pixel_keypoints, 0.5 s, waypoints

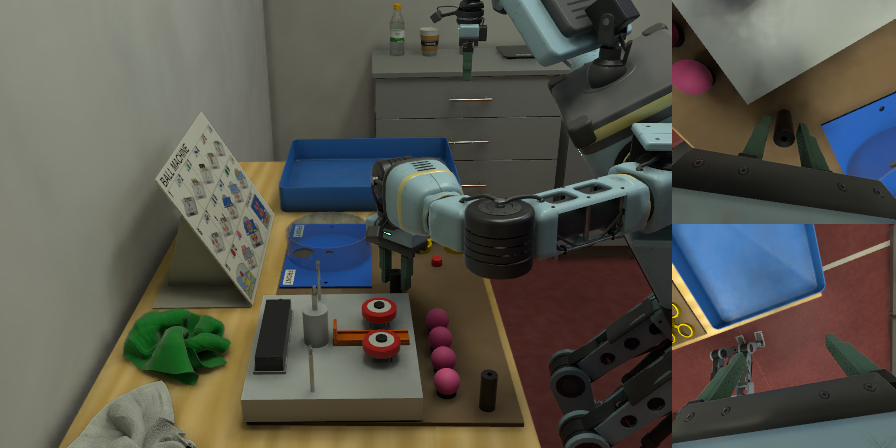R 336 -395 1838, 3 90 42, 16 -42 89, 110. L 114 105 1355, 3 90 43, -72 -27 64, 37. Base. Camera 728, -3 -90 -42

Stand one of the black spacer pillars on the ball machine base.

R631199500 L559495500550576496566585504 B500500500
